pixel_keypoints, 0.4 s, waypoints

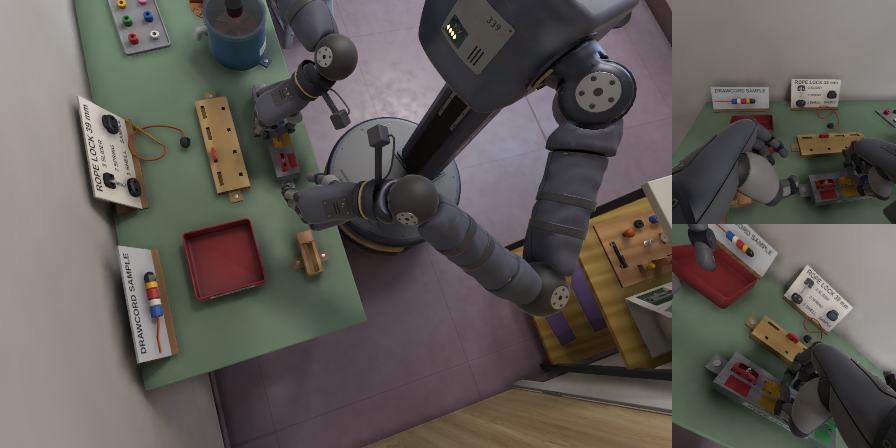R -123 -182 844, -15 29 94, -94 24 -22, 0, tips 17 40 106, 19 52 107, 6 43 74, -10 40 66, -21 39 59. L -62 -72 727, -40 -34 85, 88 -40 25, 16, tips 15 -26 124, 15 -69 126, 6 -44 74, -10 -40 66, -21 -39 59. Base. Camera 812, 15 -28 -95

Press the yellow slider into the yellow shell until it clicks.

R439320507444367507435370507t500501501i500499501m500501500r500500500l500500500 L489470501471434500455444502t500500500i500500500m500500499r500500500l500500500 B500500500
